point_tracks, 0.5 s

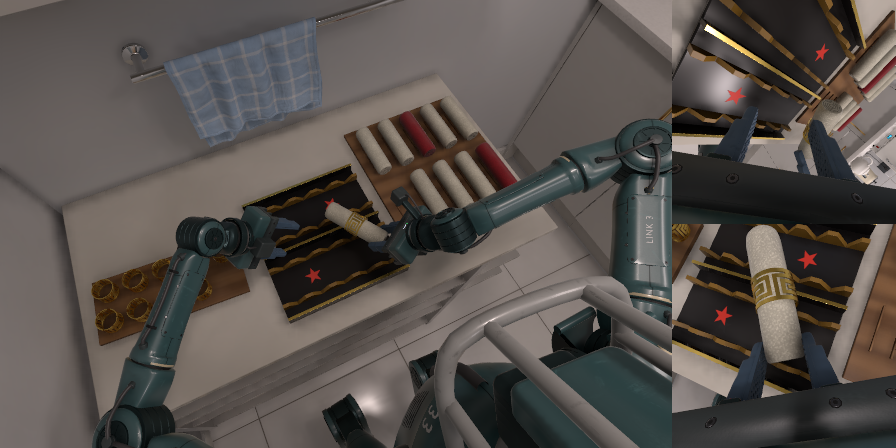R 95 30 846, -48 9 87, 54 -75 38, 38. L -104 31 821, 56 5 83, 44 -86 -25, 55. Base. Camera 893, 0 -44 -90
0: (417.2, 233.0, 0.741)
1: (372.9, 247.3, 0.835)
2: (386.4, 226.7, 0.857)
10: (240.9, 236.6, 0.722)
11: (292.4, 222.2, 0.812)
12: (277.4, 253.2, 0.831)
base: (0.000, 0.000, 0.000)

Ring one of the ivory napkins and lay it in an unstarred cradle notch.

0: (421.0, 252.9, 0.741)
1: (381.5, 253.0, 0.846)
2: (398.0, 240.8, 0.859)
10: (222.0, 255.1, 0.707)
11: (263.6, 239.7, 0.818)
12: (241.3, 266.9, 0.828)
